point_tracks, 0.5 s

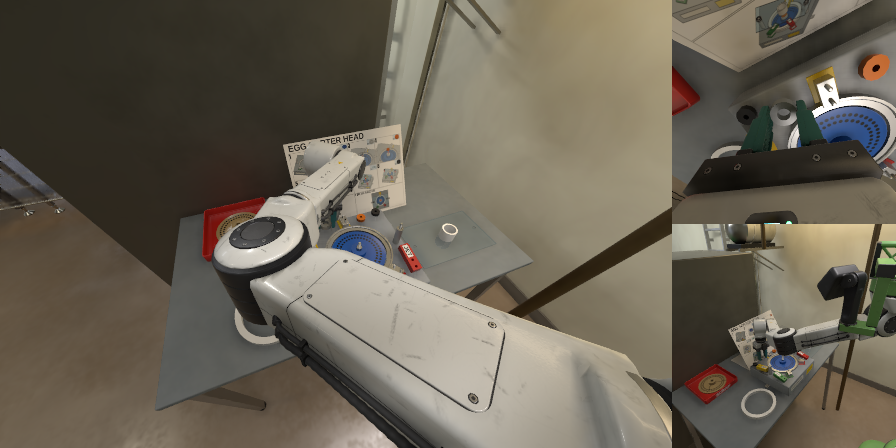R -32 -4 696, 0 66 75, 100 -7 6, 35. Base. Camera 1444, 0 -66 -75
0: (323.3, 192.2, 0.605)
1: (315.9, 222.3, 0.694)
2: (333.6, 221.1, 0.697)
base: (0.000, 0.000, 0.000)

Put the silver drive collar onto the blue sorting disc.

0: (352.2, 195.1, 0.525)
1: (346.3, 228.9, 0.613)
2: (353.2, 227.4, 0.617)
